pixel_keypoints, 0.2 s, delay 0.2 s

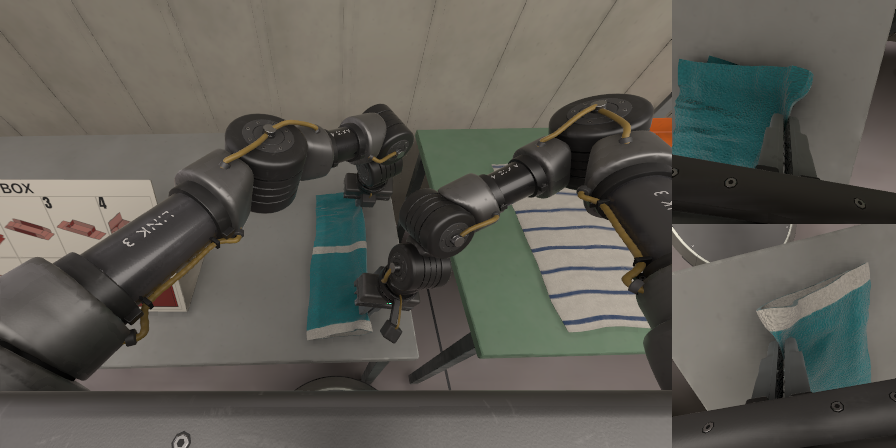R 64 179 608, -30 55 78, -95 -17 -25, 4. L 67 -60 776, -9 29 95, 100 5 8, 4. Base. Head 0 55. Camera 1440, 0 -57 -82

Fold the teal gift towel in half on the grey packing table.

R553570390539610411530610417 L535407421530442432523442434 B500500500
